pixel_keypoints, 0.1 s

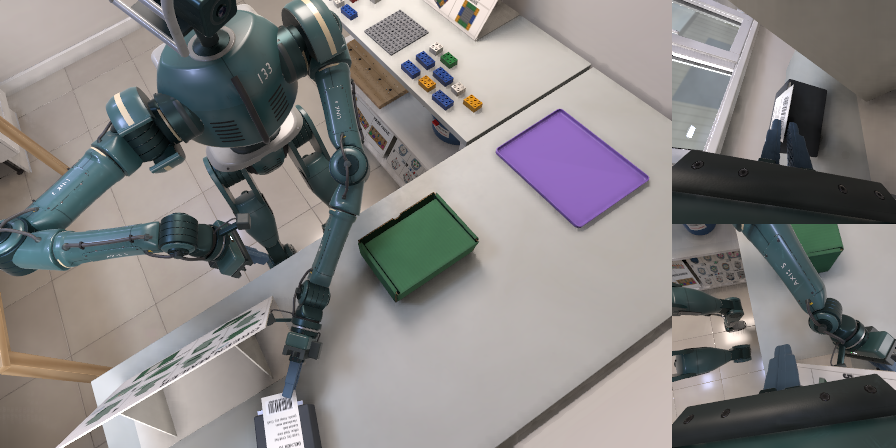R -162 74 853, 54 27 79, 49 67 -56, 0. L -100 358 841, -24 94 -24, 12 28 95, 10. Base. Camera 1765, -14 -43 -89

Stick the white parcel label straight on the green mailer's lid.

R382531500 L467663500454746496451748504
